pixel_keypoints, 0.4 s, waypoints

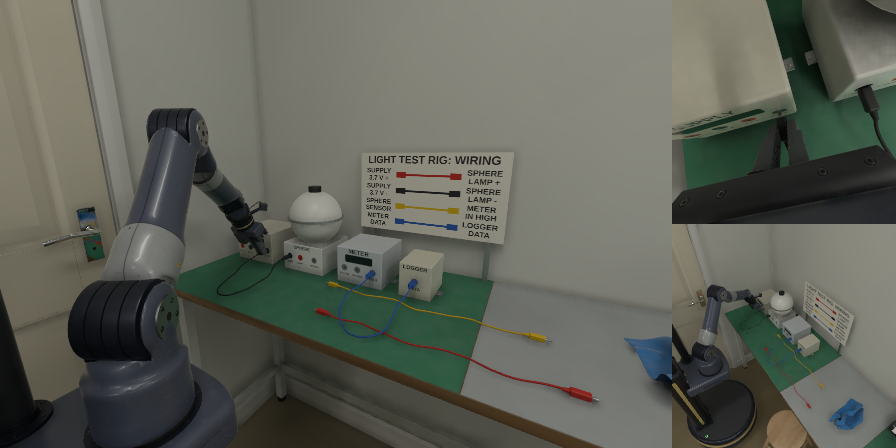R -261 92 1096, 27 73 62, 85 12 -51, 12. Base. Camera 412, -2 -97 -24

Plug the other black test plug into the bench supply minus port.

R412499510426536507429537512
